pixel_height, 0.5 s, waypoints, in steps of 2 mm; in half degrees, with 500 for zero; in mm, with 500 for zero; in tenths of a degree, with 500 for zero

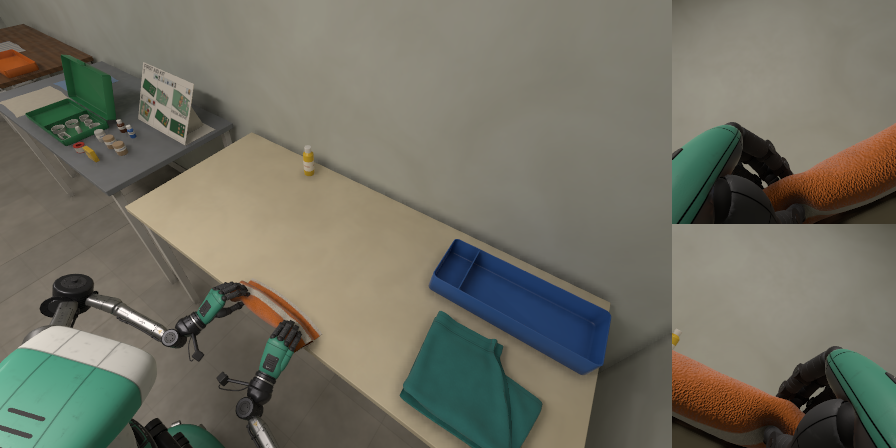R -135 920 421, 29 45 85, 27 -89 37, 17, tips 17 32 123, 20 64 125, 4 65 125, -12 63 122, -27 63 109. L -278 920 524, 71 46 53, -28 88 -38, 18, tips 17 -31 124, 20 -63 125, 4 -65 125, -13 -62 122, -27 -62 109. Base. Camera 1761, 1 74 68, 100 -1 0

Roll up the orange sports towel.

R287325424469500523485t499507498i500496499m500498499r500498500l499499500 L245294425470499522484t499492497i500504499m500503499r500502499l500501500
